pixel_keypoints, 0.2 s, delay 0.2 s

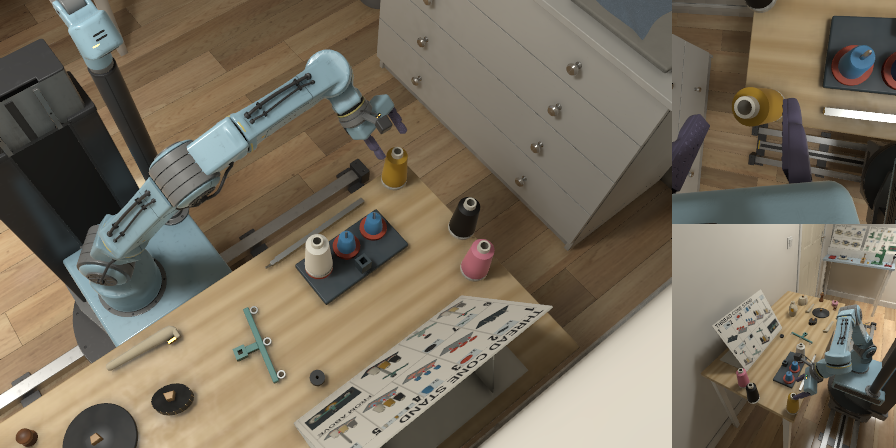R 91 -146 1291, 54 69 48, -59 72 -37, 68. Base. Camera 1228, -1 -47 -88

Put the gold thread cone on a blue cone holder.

R516320508559365507535410507 B500500500
